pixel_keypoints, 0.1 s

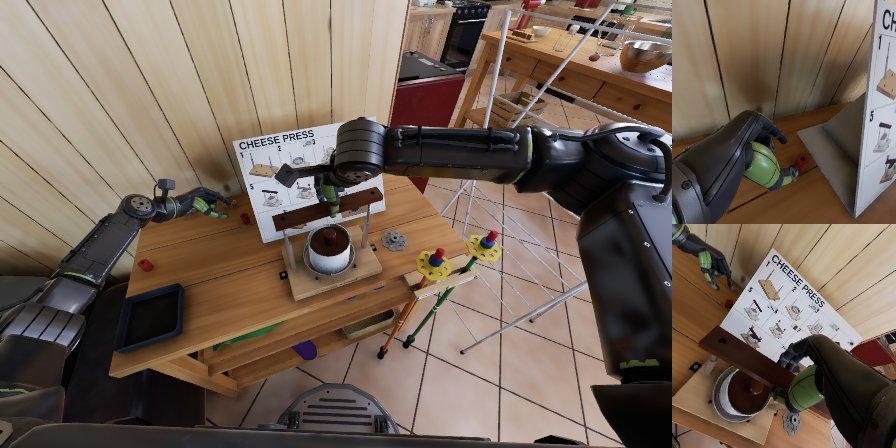R -15 -41 532, 1 65 76, -35 -71 61, 28, tips 15 24 124, 24 67 125, 6 67 125, -10 43 56, -22 42 51. L -342 -48 746, 70 35 63, 19 75 -63, 23, tips 15 -20 124, 15 -73 126, 6 -43 74, -10 -40 66, -22 -39 60. Base. Head 2 49. Camera 603, 0 -66 -75

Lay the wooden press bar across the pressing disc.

R489405506494481512489465496t505539483i497479493m499481492r500500500l500500500 L347451500389481504390470496t500500500i500500500m500500500r500500500l500500500 B500500500 E499500
